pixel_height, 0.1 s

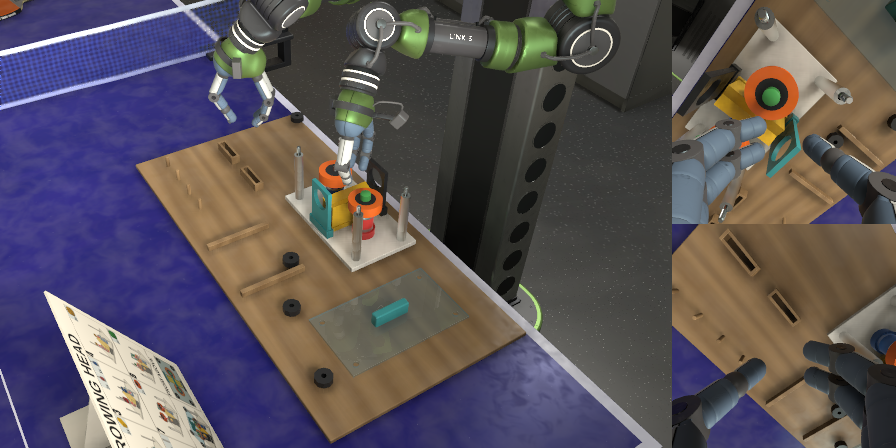R -153 722 1115, 0 100 -1, 100 0 -2, 29, tips 0 -23 145, 12 23 146, -12 23 146. L 43 730 970, 0 100 0, -36 0 -93, 29, tips 0 24 145, 12 -22 147, -12 -22 147. Base. Camera 901, 1 66 75, 100 -2 0

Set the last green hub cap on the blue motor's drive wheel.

R265118176500504500496t500502499i500499500m500498500 L361183173499475499500t500500500i500500500m500500500 B500500500
